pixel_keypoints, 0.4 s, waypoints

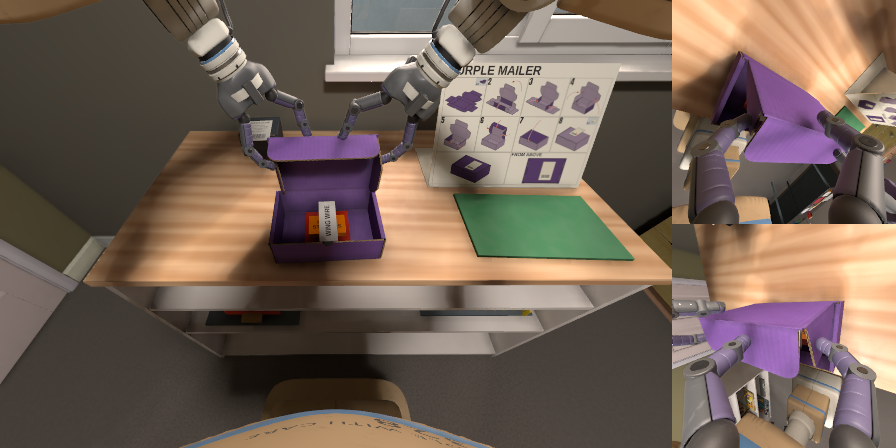R 56 -145 457, -53 46 71, 85 37 39, 76, tips 0 -47 146, 0 45 147. L -92 -145 467, 40 52 76, 70 -70 11, 76, tips 0 47 146, 0 -45 146. Base. Head 0 50. Camera 473, 0 -64 -77

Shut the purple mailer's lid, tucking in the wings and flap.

R580334469509391474547420489t500498500i500498500 L414328453477385468431431496t500502500i500500501 B500500500 E499500
